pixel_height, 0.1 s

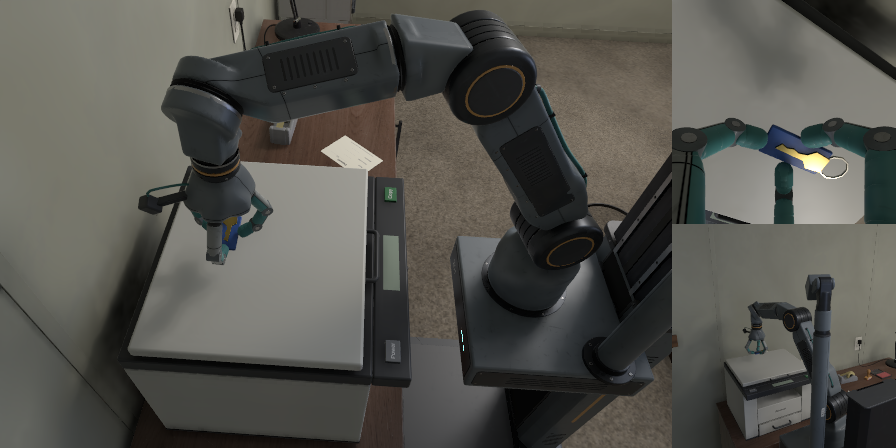R -148 584 459, -6 100 1, 7 0 100, 35, tips 0 -25 132, 23 12 132, -22 12 133. Camera 960, 2 76 64, 100 -2 0

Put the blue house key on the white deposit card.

R249205384502495514485t500501500i494499497m506500497
